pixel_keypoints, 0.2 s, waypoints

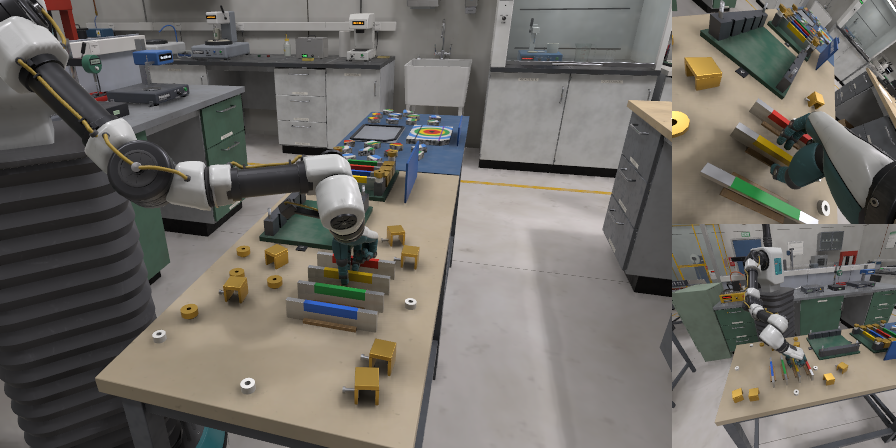R 24 99 945, 1 90 43, 28 -42 87, 30, tips 15 25 125, 24 70 125, 6 69 125, -10 41 66, -21 39 59. Base. Camera 1381, -1 -90 -43

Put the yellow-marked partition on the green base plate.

R511497504508587501514567507t500500500i500500500m500500499r500500500l499500499 B500500500
